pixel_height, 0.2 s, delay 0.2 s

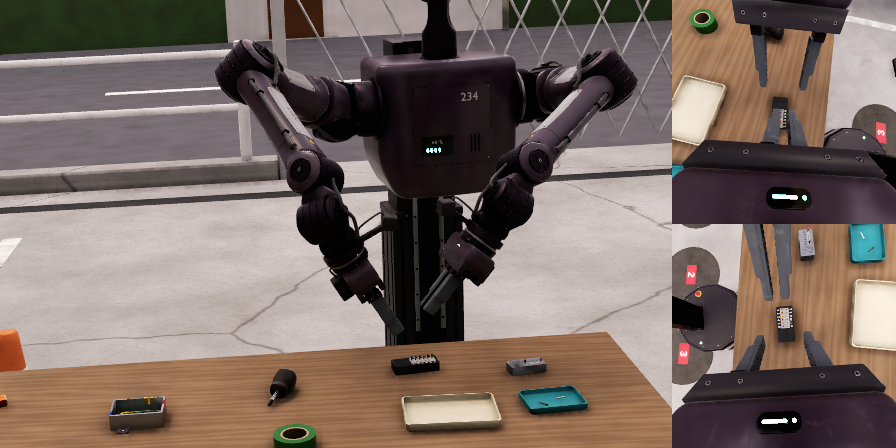R 61 640 1722, 49 87 9, 19 0 -98, 56. L 128 622 1739, -63 77 -12, -19 0 98, 10. Camera 730, -1 26 96, 100 4 0

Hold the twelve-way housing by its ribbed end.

R390340054 L430324073500500500501
